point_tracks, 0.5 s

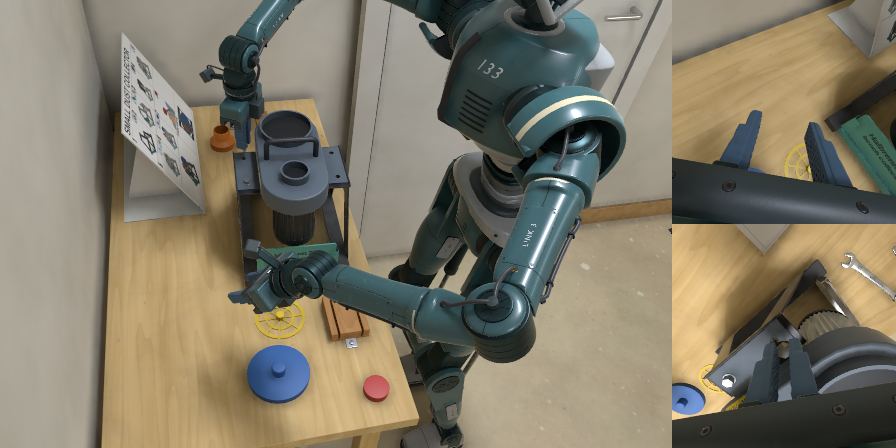R -200 -180 1328, -6 69 72, 31 -67 68, 12. L -167 116 1127, -65 18 74, 53 -58 61, 45. Base. Camera 1084, 6 -69 -72
0: (239.9, 92.6, 1.242)
1: (239.5, 143.9, 1.318)
2: (245.5, 135.4, 1.339)
10: (282.4, 279.4, 1.038)
11: (254.6, 275.2, 1.147)
12: (232.6, 298.2, 1.107)
base: (0.000, 0.000, 0.000)

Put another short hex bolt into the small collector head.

0: (241.7, 97.8, 1.235)
1: (242.3, 147.6, 1.314)
2: (246.1, 142.2, 1.327)
10: (282.4, 279.2, 1.038)
11: (254.6, 275.0, 1.146)
12: (232.5, 298.0, 1.106)
